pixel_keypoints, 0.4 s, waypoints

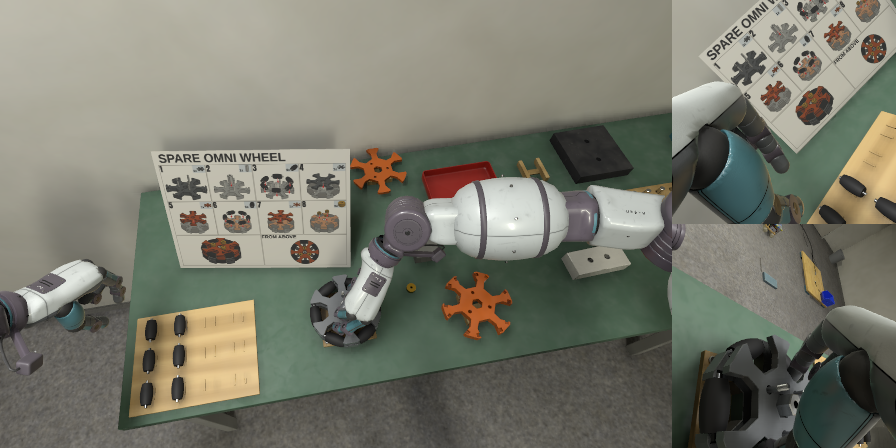R 21 177 866, -38 34 86, -35 81 -47, 46, tips 23 14 153, 21 104 155, 9 56 79. L -416 154 737, 3 50 87, -32 83 -46, 14, tips 22 -34 153, 23 -82 155, 9 -54 93. Base. Camera 1687, -3 -51 -86

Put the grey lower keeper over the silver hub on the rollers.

R534608506513607501506638510t501516498i501484499m500499501 L234586501266639498279609502t500500500i500500500m500500500 B500500500
